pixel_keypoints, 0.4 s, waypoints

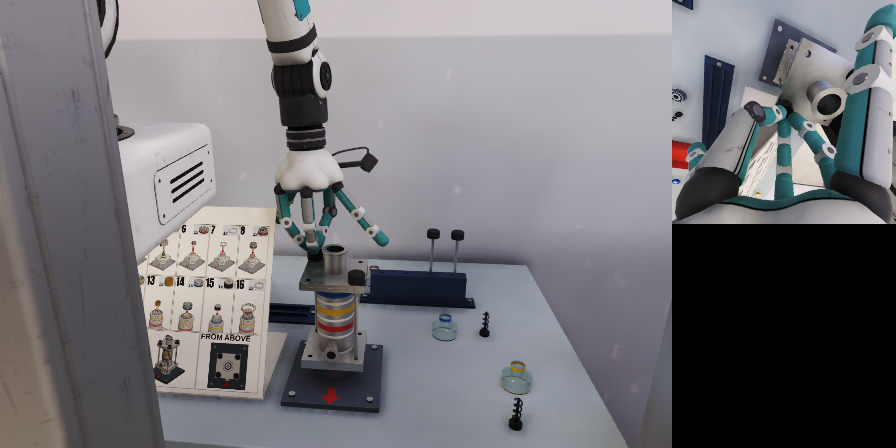R -35 28 806, 6 96 28, -63 25 -74, 4, tips 0 -9 145, 108 -35 133, 8 10 148, -5 7 146, -113 -37 129. Base. Camera 520, -1 -94 -34

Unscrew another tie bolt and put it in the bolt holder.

R471410500484518502470525498t500496503i505499495m497498498r495507504l500500500
